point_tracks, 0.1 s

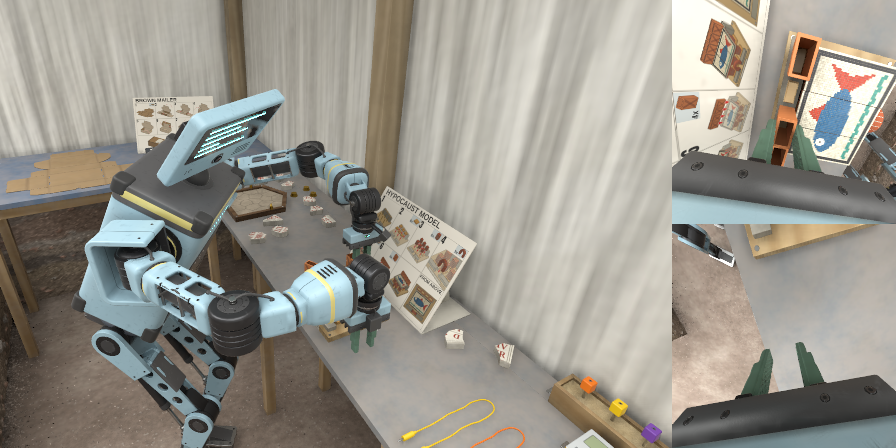R 65 292 1100, -4 88 48, 87 -21 45, 33. L 76 118 1367, -3 88 48, -87 22 -44, 23. Base. Camera 1738, 4 -88 -48
0: (365.2, 303.9, 1.042)
1: (352.3, 346.4, 1.088)
2: (370.7, 339.3, 1.112)
10: (362.3, 227.3, 1.310)
11: (354.0, 263.7, 1.358)
12: (366.0, 260.0, 1.377)
base: (0.000, 0.000, 0.000)

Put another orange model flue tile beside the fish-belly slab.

0: (365.2, 304.0, 1.042)
1: (352.3, 346.4, 1.088)
2: (370.7, 339.4, 1.112)
10: (361.7, 229.2, 1.312)
11: (351.7, 266.1, 1.358)
12: (367.9, 261.0, 1.383)
